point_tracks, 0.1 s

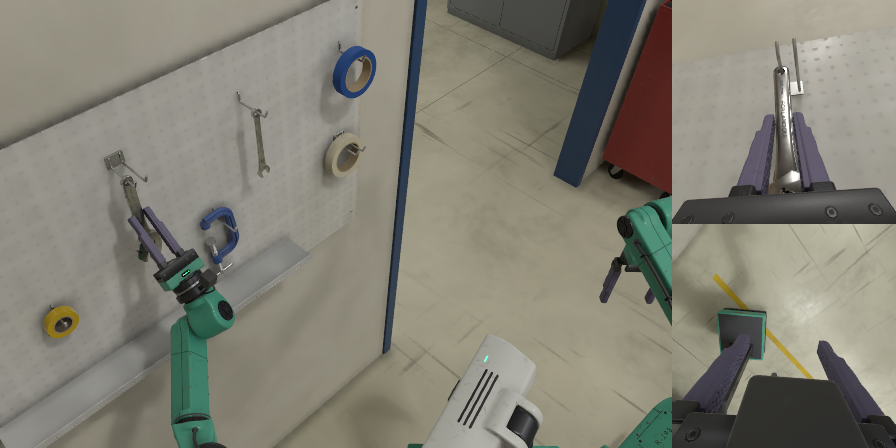R 588 147 1315, 0 70 71, 100 1 -1, 80. L -355 -11 1190, -53 -82 -20, 65 -55 52, 21. Camera 2291, 0 -70 -71
0: (646.5, 256.4, 1.229)
1: (601.2, 295.4, 1.315)
2: (651.1, 296.2, 1.314)
10: (178.8, 270.0, 1.214)
11: (149.5, 210.9, 1.201)
12: (131.6, 223.1, 1.179)

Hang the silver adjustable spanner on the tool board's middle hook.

0: (646.1, 256.2, 1.229)
1: (600.9, 295.2, 1.316)
2: (650.7, 296.0, 1.315)
10: (178.8, 270.1, 1.214)
11: (154.7, 207.5, 1.207)
12: (126.1, 226.8, 1.173)
